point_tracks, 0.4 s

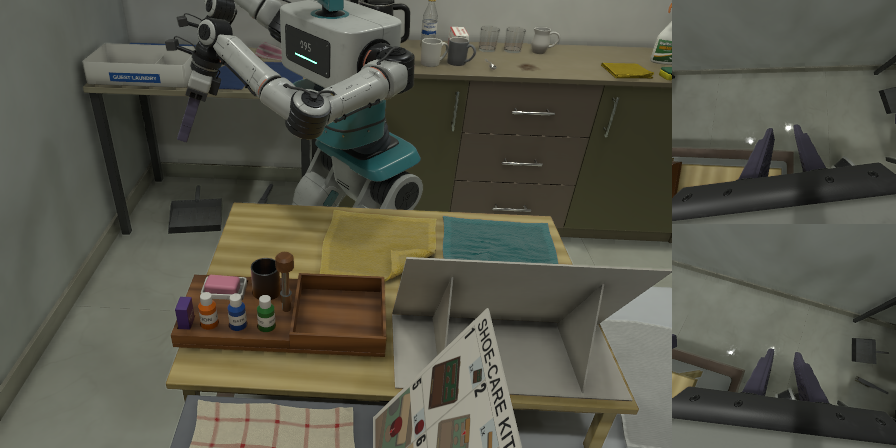R -396 -351 1615, -38 80 47, -10 -54 84, 36. L -374 -226 1429, -39 79 47, -10 -54 83, 37. Base. Camera 809, 2 -83 -56
0: (205.1, 57.0, 1.559)
1: (192.0, 100.7, 1.592)
2: (194.1, 93.5, 1.639)
10: (197.1, 87.3, 1.373)
11: (184.8, 126.7, 1.453)
12: (182.1, 136.0, 1.405)
base: (0.000, 0.000, 0.000)

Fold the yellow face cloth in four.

0: (205.1, 57.1, 1.559)
1: (192.0, 100.8, 1.591)
2: (194.0, 93.6, 1.638)
base: (0.000, 0.000, 0.206)
